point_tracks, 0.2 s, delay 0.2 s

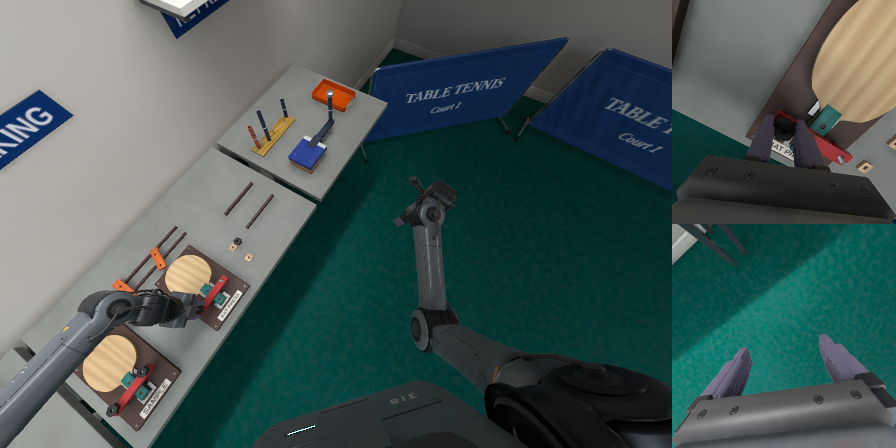R 269 -32 837, -13 23 97, 81 -53 23, 94. L -462 284 745, 0 36 93, 13 -92 36, 29. Base. Camera 864, 0 -36 -93
0: (423.2, 204.5, 0.721)
1: (395.4, 222.5, 0.824)
2: (417.9, 206.5, 0.851)
10: (171.7, 308.3, 0.633)
11: (198.7, 300.7, 0.753)
12: (193.5, 316.4, 0.736)
base: (0.000, 0.000, 0.000)

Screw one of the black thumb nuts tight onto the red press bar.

0: (423.5, 204.5, 0.721)
1: (395.7, 222.5, 0.824)
2: (418.2, 206.5, 0.850)
10: (172.5, 308.6, 0.632)
11: (199.8, 306.9, 0.746)
12: (194.1, 310.6, 0.742)
